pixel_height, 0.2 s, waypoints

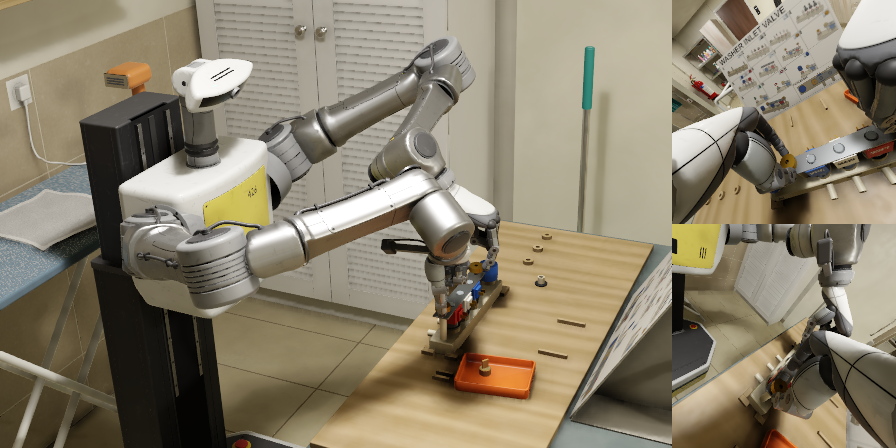R 133 845 1493, 1 100 4, 20 -4 98, 10, tips 16 32 134, 17 67 136, 7 49 67, -12 46 60. L 207 845 1630, 4 100 -1, -96 4 28, 10, tips 16 -33 134, 17 -68 135, 7 -49 67, -11 -46 60. Base. Camera 954, -2 42 91, 100 6 0

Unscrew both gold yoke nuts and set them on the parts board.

R442301109500500501490t501513496i502485495m500500500r500500500 L475262110500500500490t501486496i502512497m500500500r500500500 B500500500
